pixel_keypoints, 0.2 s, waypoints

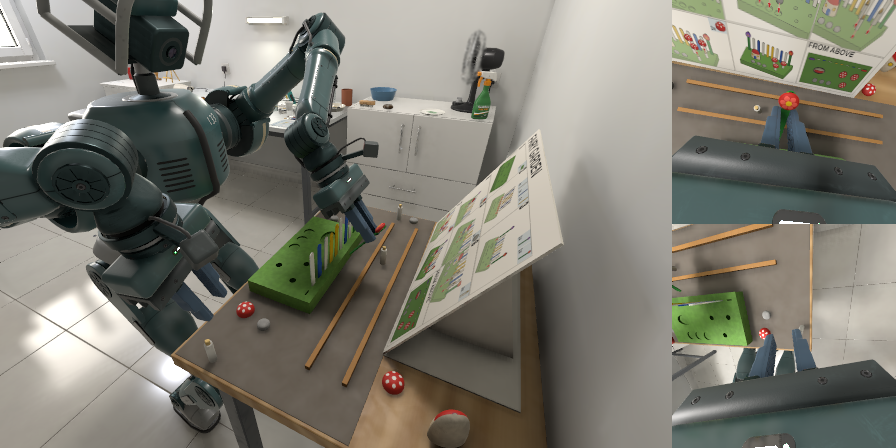R -163 99 402, 20 71 67, -28 70 -65, 24. L 64 16 584, 55 80 23, -45 52 -73, 11. Base. Camera 432, 0 -84 -54

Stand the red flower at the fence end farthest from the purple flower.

R318518500382591500364635500 L465451474511527447515518435
